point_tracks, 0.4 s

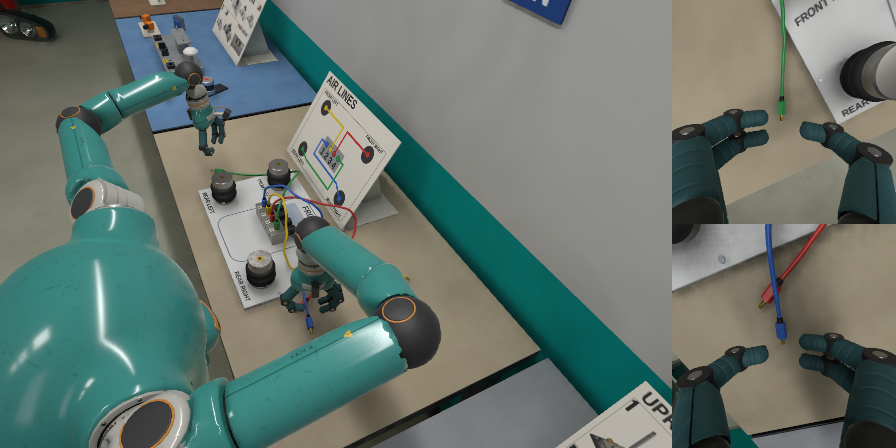R -54 189 981, -5 72 69, 98 -9 16, 30, tips 0 -24 130, 12 23 131, -12 23 131. L -363 -229 1325, 10 69 72, -16 72 -67, 30, tips 0 24 130, 12 -23 131, -12 -23 131. Base. Camera 1668, 6 -71 -70
0: (311.7, 273.4, 0.898)
1: (299.7, 309.1, 0.977)
2: (321.8, 306.5, 0.985)
3: (0.000, -0.024, 0.130)
4: (0.012, 0.023, 0.131)
5: (-0.012, 0.023, 0.131)
10: (201.7, 112.3, 1.239)
11: (211.5, 152.1, 1.308)
12: (217.2, 141.9, 1.342)
13: (0.000, 0.024, 0.130)
14: (0.012, -0.023, 0.131)
15: (-0.012, -0.023, 0.131)
base: (0.000, 0.000, 0.000)

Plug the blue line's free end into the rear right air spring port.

0: (311.6, 274.8, 0.900)
1: (299.7, 310.2, 0.980)
2: (321.7, 307.5, 0.988)
10: (210.6, 121.7, 1.277)
11: (212.6, 160.2, 1.344)
12: (218.6, 150.8, 1.379)
13: (0.000, 0.025, 0.130)
15: (-0.012, -0.023, 0.130)
